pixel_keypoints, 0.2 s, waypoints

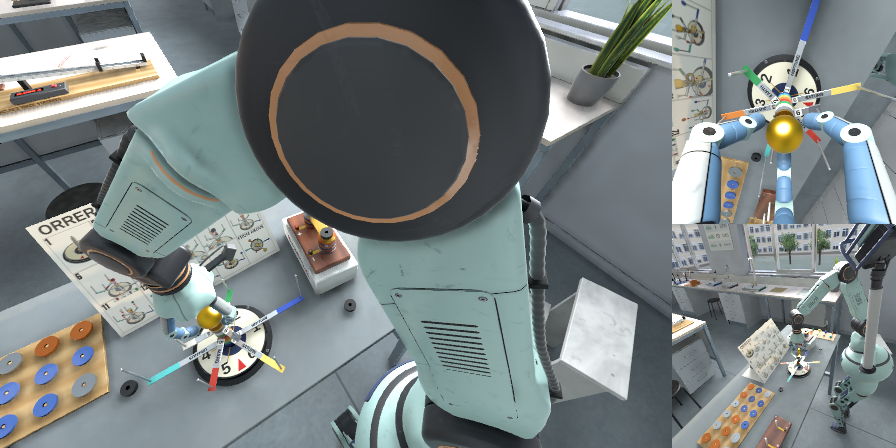R -240 172 533, 0 62 78, 34 73 -59, 50, tips 0 -32 146, 28 17 147, -28 17 146. Base. Camera 1541, 0 -63 -78

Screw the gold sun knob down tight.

R345592500361624479385646523t500504500i495497499m504498500 B500500500
